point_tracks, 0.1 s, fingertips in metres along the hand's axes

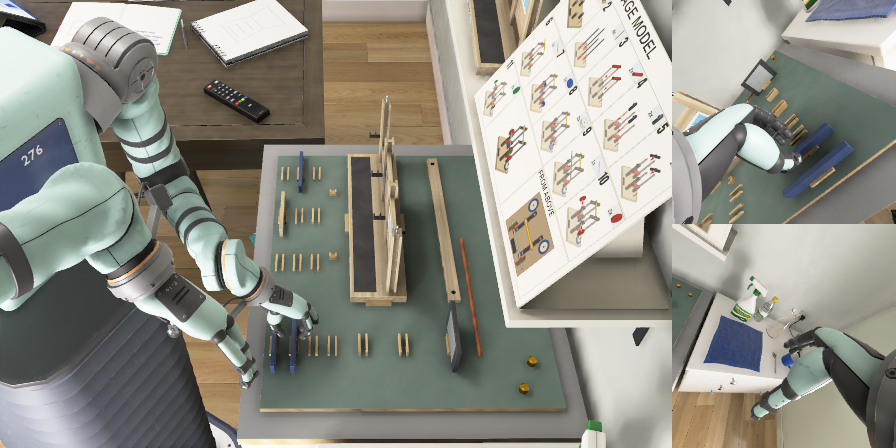R -131 134 748, 0 65 76, 85 40 -34, 81, tips 13 -10 103, 18 89 104, 3 90 105. L -75 186 1227, 0 65 76, -100 1 -1, 22, tips 13 -22 104, 18 -56 106, 3 -57 106. Base. Camera 1106, 0 -65 -76
0: (192.6, 282.8, 0.657)
1: (173.0, 328.7, 0.765)
2: (248.7, 372.8, 0.730)
3 thumb: (0.013, -0.010, 0.103)
4 index: (0.018, 0.089, 0.104)
5 middle: (0.003, 0.090, 0.105)
10: (287.8, 290.8, 1.135)
11: (279.3, 331.3, 1.226)
12: (303.8, 330.9, 1.227)
13 thumb: (0.013, -0.022, 0.104)
14 index: (0.018, -0.056, 0.106)
15 middle: (0.003, -0.057, 0.106)
base: (0.000, 0.000, 0.000)

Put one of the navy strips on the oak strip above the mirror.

0: (192.5, 282.3, 0.657)
1: (172.8, 328.4, 0.765)
2: (248.6, 372.4, 0.730)
10: (288.0, 291.7, 1.137)
11: (279.0, 332.2, 1.228)
12: (303.9, 332.0, 1.228)
